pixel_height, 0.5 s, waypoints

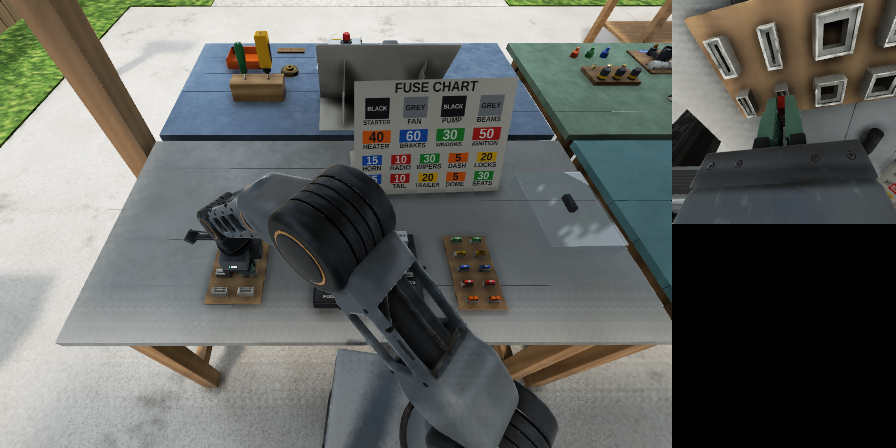R -206 655 358, -1 100 0, 0 0 100, 8. Base. Head 8 54. Camera 703, 0 81 59, 100 0 0

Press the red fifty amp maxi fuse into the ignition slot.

R265251109501501499492 B500500500 E500500
